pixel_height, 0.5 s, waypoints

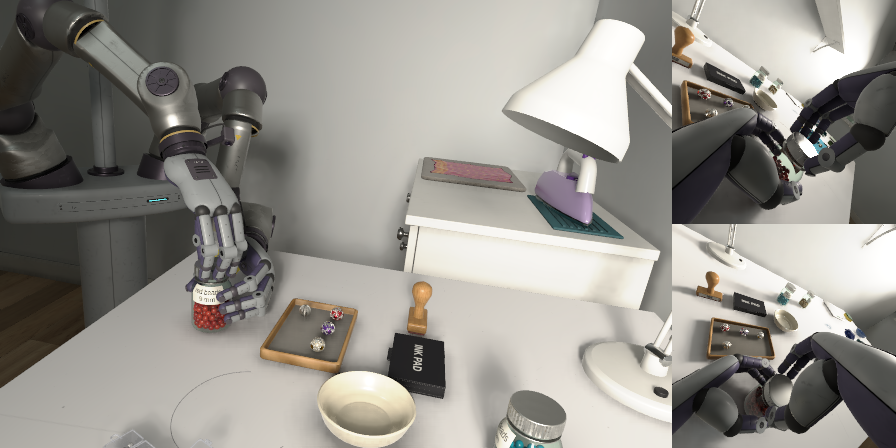R -151 271 626, -1 100 1, 65 1 -76, 51, tips 16 17 137, 26 85 138, 6 86 138, -15 86 134. L -154 320 622, -54 20 -82, -84 -2 55, 48, tips 17 -19 137, 25 -83 138, 5 -84 138, -15 -86 134. Camera 374, 3 31 95, 100 -9 0

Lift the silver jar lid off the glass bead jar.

R214259104499586500497t500503500i500499500m500500500r500497500 L210292053500500500485t500464490i499521495m500513497r501507499
